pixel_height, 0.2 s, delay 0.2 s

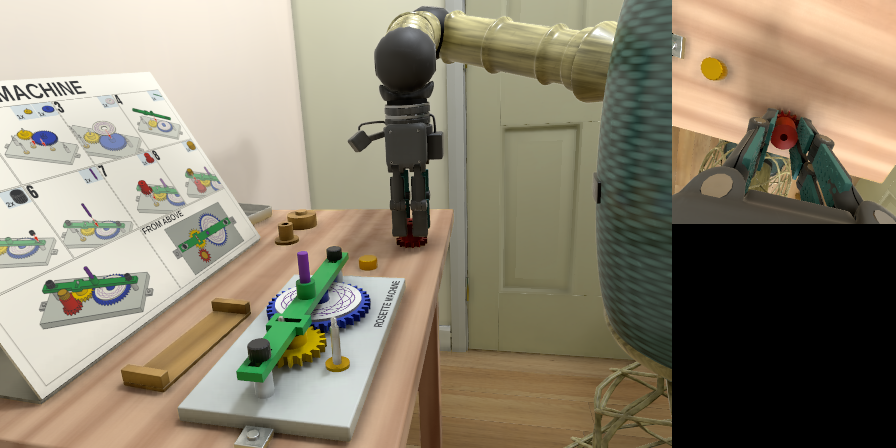R 95 232 755, 0 100 0, 25 0 97, 28. Camera 268, -2 29 96, 100 8 0

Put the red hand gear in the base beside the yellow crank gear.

R409215044500500500497
